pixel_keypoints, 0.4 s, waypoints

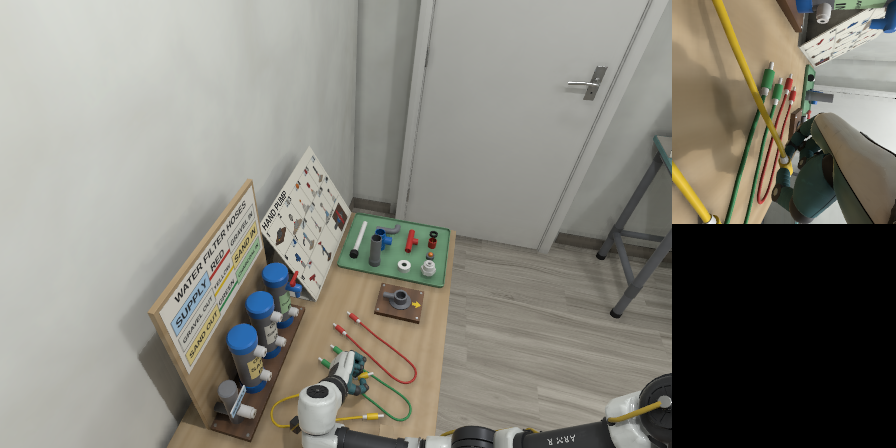R 70 370 1013, 74 34 58, -27 -64 72, 3, tips 16 34 106, 18 59 109, 7 45 63, -10 41 57, -22 41 51. Base. Camera 1001, -1 -74 -67

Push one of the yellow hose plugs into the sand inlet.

R468741444500727484495720476t502512494i503485491m500500499r500502499l500500500 B500500500
